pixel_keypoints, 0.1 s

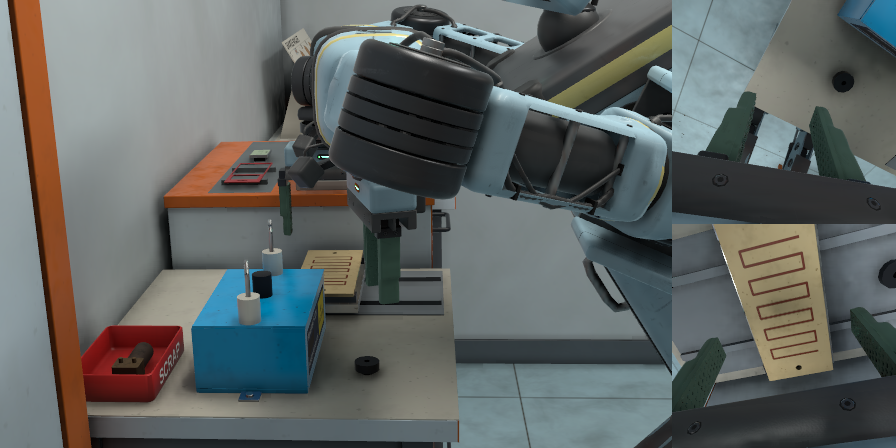R -11 3 1403, 3 96 27, -100 1 10, 106. L 49 63 1038, 3 96 28, -21 -27 94, 47. Base. Camera 1290, -4 -96 -27

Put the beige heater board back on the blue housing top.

R488379500534501500448501500 L542457506538602506554634506 B500500500
